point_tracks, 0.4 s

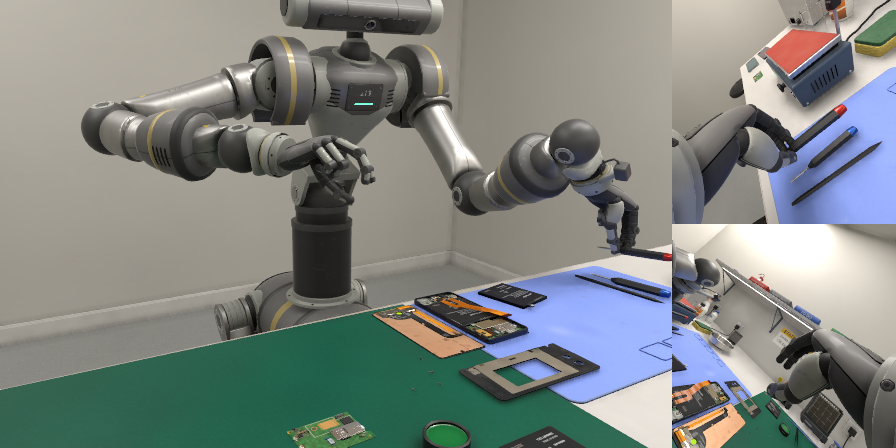R 28 -51 730, 63 74 -23, 57 -65 -51, 29, tips 12 19 105, 20 61 105, 5 60 105, -8 34 55, -18 33 50. L 475 38 881, 4 99 12, -89 9 -46, 4, tips 13 -30 104, 20 -49 106, 5 -45 106, -9 -36 47, -18 -35 43. Camera 298, 0 -97 -23
0: (301.9, 126.2, 0.757)
1: (345.2, 198.1, 0.742)
2: (365.9, 174.1, 0.717)
3: (0.012, 0.019, 0.105)
4: (0.020, 0.061, 0.105)
5: (0.005, 0.060, 0.105)
6: (-0.008, 0.034, 0.055)
7: (-0.018, 0.033, 0.050)
10: (619.5, 173.9, 0.867)
11: (613.6, 246.5, 0.875)
12: (622.8, 244.9, 0.886)
13: (0.013, -0.030, 0.104)
14: (0.020, -0.049, 0.106)
15: (0.005, -0.045, 0.106)
16: (-0.009, -0.036, 0.047)
17: (-0.018, -0.035, 0.043)

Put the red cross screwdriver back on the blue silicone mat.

0: (301.7, 126.3, 0.757)
1: (344.9, 198.3, 0.743)
2: (365.7, 174.3, 0.717)
3: (0.013, 0.019, 0.105)
4: (0.020, 0.060, 0.105)
5: (0.005, 0.061, 0.105)
10: (635.0, 194.7, 0.872)
11: (621.0, 264.3, 0.897)
12: (627.9, 262.5, 0.906)
13: (0.014, -0.042, 0.100)
14: (0.019, -0.040, 0.103)
15: (0.005, -0.041, 0.104)
